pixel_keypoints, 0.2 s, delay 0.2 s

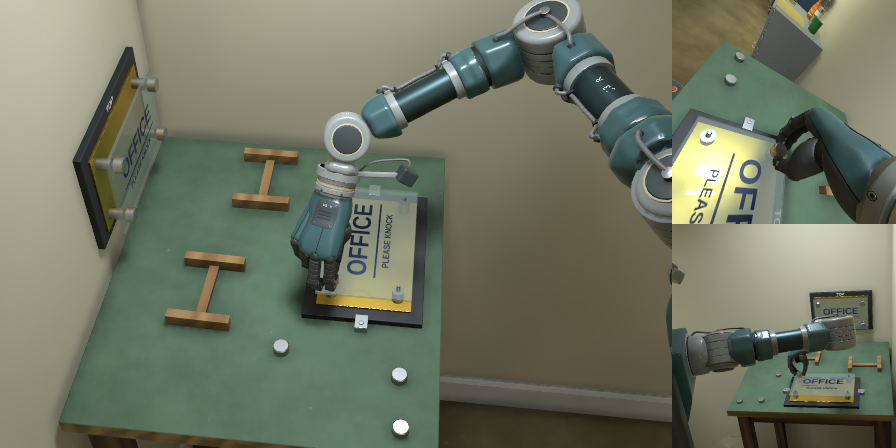R -9 79 1303, 0 67 74, -37 69 -63, 17, tips 14 30 124, 23 63 125, 5 62 125, -10 41 58, -22 40 53. Base. Camera 1919, 1 -68 -73

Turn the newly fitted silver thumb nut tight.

R494497500500570494488579505t504518495i499492497m501494498r500500499l500501499 B500500500
